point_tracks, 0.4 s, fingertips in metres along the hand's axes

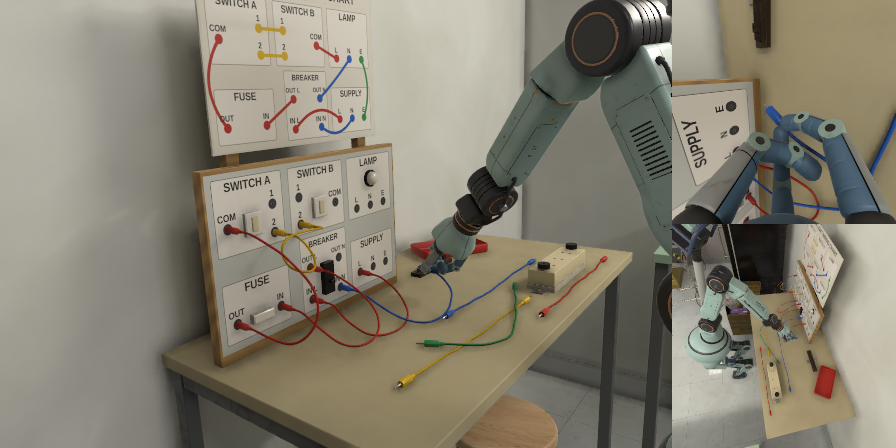R 210 100 1168, -34 65 68, 22 76 -62, 13, tips 0 28 100, 8 0 142, -7 0 142. Base. Camera 425, -6 -98 -21
0: (456.5, 233.5, 1.086)
1: (427.0, 261.9, 1.178)
2: (431.8, 273.8, 1.158)
3 thumb: (0.000, 0.028, 0.100)
4 index: (0.008, 0.000, 0.142)
5 middle: (-0.007, 0.000, 0.142)
base: (0.000, 0.000, 0.000)

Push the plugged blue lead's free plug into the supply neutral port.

0: (440.4, 234.2, 1.100)
1: (399.9, 262.7, 1.167)
2: (407.0, 274.3, 1.152)
4 index: (-0.006, -0.001, 0.134)
5 middle: (0.007, -0.002, 0.134)
